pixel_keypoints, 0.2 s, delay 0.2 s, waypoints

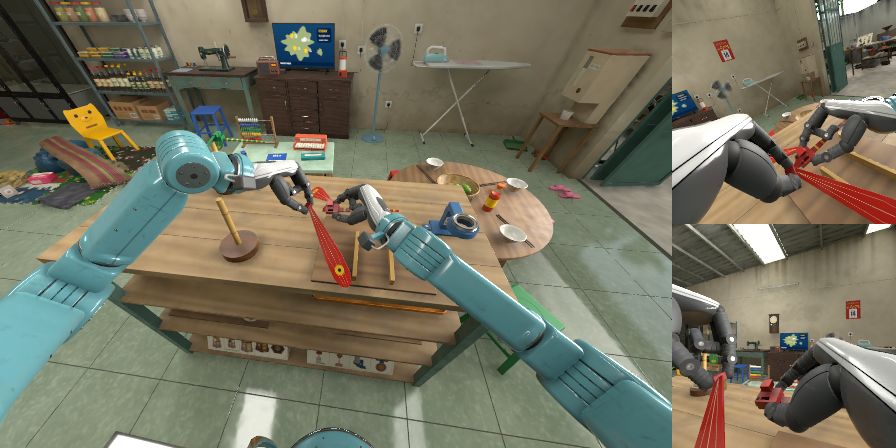R 5 -38 520, -72 9 69, 15 -94 29, 9, tips 16 29 124, 16 60 126, 7 45 62. L -64 -42 478, 47 64 60, -41 77 -50, 2, tips 15 -34 124, 16 -57 125, 6 -45 63. Base. Head 9 44. Camera 488, 0 -72 -70

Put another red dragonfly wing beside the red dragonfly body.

R532430493490473480490461480t502525491i504476489m500500500 L423380441459459470464450456t502483494i503514494m500501501 B500500500
